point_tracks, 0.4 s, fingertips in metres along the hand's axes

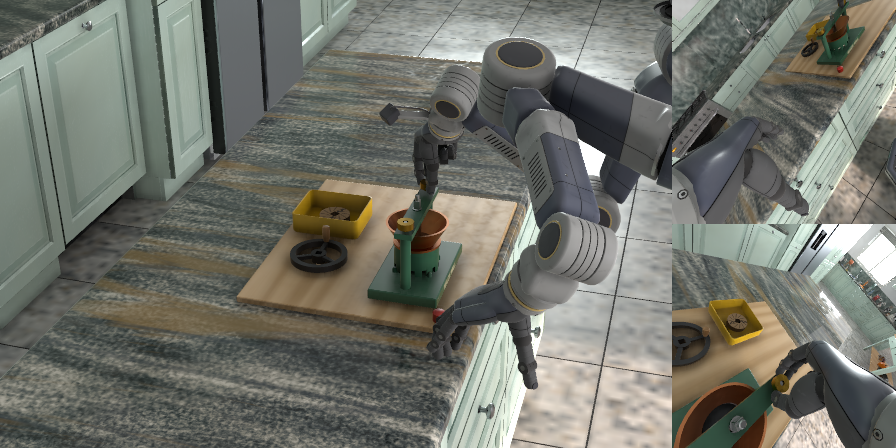R 161 -73 1871, 2 88 47, -14 -46 88, 23, tips 16 29 124, 24 66 125, 7 67 126, -10 40 59, -21 40 54. L 191 170 1326, 3 88 47, 73 30 -61, 96, tips 15 12 123, 21 -105 124, 4 -106 125, -13 -107 122, -28 -104 102. Base. Camera 1865, -3 -88 -47
0: (428.7, 117.3, 1.815)
1: (430.2, 186.5, 1.853)
2: (424.8, 176.0, 1.890)
3 thumb: (0.016, 0.029, 0.124)
4 index: (0.024, 0.066, 0.125)
5 middle: (0.007, 0.067, 0.126)
6 ring: (-0.010, 0.040, 0.059)
7 little: (-0.021, 0.040, 0.054)
10: (493.2, 276.7, 1.270)
11: (528.6, 378.4, 1.290)
12: (451.8, 342.7, 1.362)
13 thumb: (0.015, 0.012, 0.123)
14 index: (0.021, -0.105, 0.124)
15 middle: (0.004, -0.106, 0.125)
16 ring: (-0.013, -0.107, 0.122)
17 little: (-0.028, -0.104, 0.102)
base: (0.000, 0.000, 0.000)

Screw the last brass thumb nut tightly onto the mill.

0: (429.1, 117.4, 1.815)
1: (436.4, 186.3, 1.853)
2: (420.1, 176.4, 1.889)
3 thumb: (0.016, 0.026, 0.124)
4 index: (0.024, 0.069, 0.125)
5 middle: (0.007, 0.070, 0.126)
6 ring: (-0.010, 0.040, 0.060)
10: (493.3, 276.9, 1.269)
11: (528.6, 378.7, 1.290)
12: (451.9, 342.8, 1.361)
14 index: (0.021, -0.106, 0.124)
